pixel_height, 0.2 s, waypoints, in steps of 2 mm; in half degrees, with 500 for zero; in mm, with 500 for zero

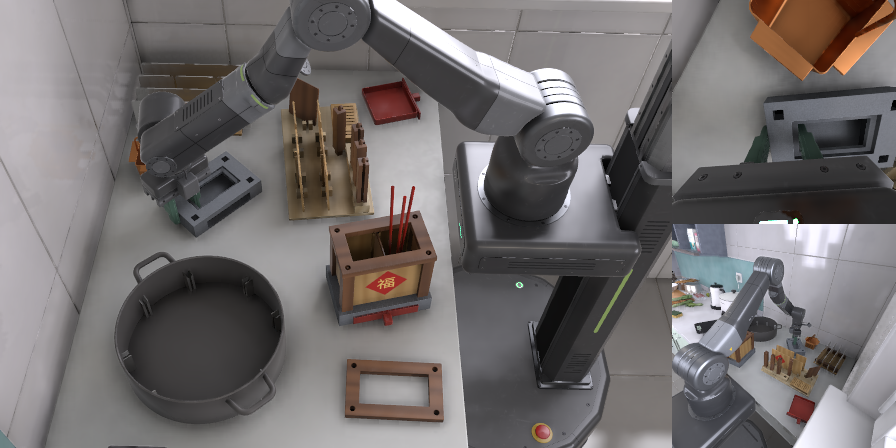R -265 1076 855, 1 100 -1, 72 0 70, 36. Camera 1893, 1 79 61, 100 -1 0

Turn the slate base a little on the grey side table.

R183207410501504500516
